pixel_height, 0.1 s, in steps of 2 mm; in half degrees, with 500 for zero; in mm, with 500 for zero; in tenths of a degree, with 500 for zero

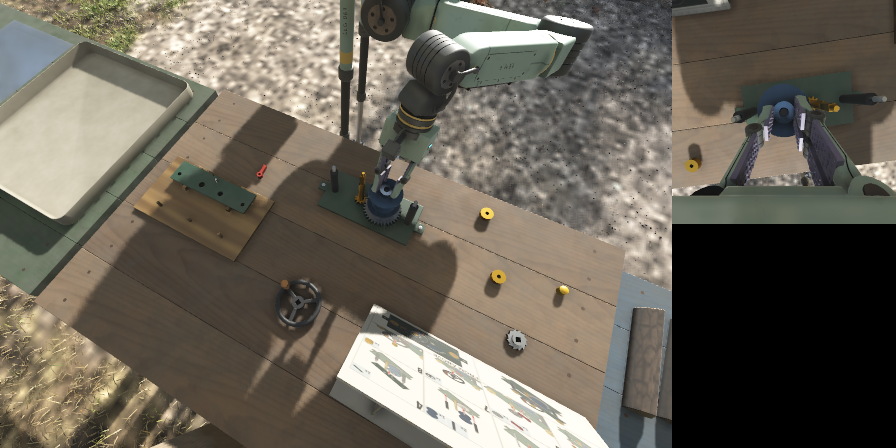R 95 560 342, -19 95 -26, -81 0 59, 26. Base. Camera 1496, -2 91 41, 100 2 0

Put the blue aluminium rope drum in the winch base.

R388186463500512500475 B500500500
